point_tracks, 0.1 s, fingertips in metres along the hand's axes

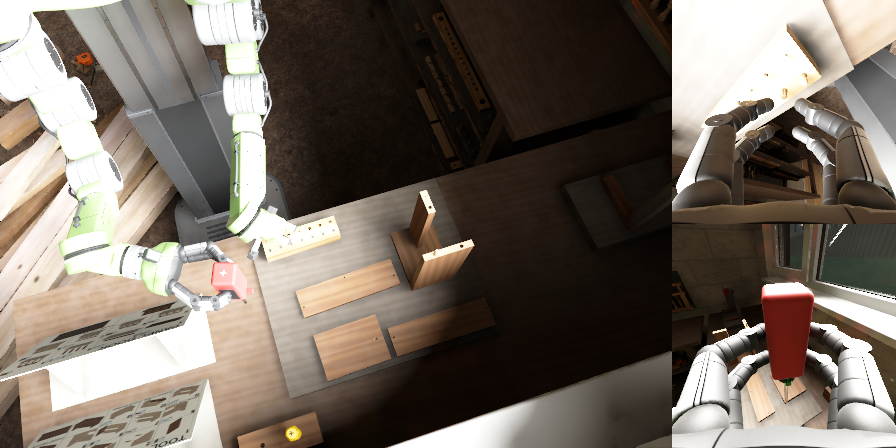R -195 103 946, 97 21 7, -17 91 -37, 35, tips 18 -23 145, 18 28 146, -18 28 146, -18 -23 145. L -153 12 1406, 17 7 98, -90 -40 18, 22, tips 19 19 147, 18 -19 147, -18 -19 147, -18 19 146. Base. Camera 2208, -2 -38 -92
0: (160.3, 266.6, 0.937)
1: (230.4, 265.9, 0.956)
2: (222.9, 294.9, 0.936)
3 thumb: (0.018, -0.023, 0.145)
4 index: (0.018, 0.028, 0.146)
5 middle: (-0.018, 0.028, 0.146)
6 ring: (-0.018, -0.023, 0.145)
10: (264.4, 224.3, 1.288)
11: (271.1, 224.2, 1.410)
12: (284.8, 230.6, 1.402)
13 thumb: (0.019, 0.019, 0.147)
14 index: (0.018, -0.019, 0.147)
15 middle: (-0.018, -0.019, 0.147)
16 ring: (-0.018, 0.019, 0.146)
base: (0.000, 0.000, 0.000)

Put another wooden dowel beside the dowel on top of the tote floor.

0: (160.1, 266.4, 0.937)
1: (229.3, 269.5, 0.953)
2: (223.8, 290.8, 0.938)
3 thumb: (0.019, 0.015, 0.124)
4 index: (0.019, -0.026, 0.112)
5 middle: (-0.017, -0.026, 0.113)
6 ring: (-0.017, 0.026, 0.112)
10: (265.2, 225.7, 1.297)
11: (271.7, 225.5, 1.419)
12: (285.3, 231.9, 1.411)
13 thumb: (0.019, 0.018, 0.147)
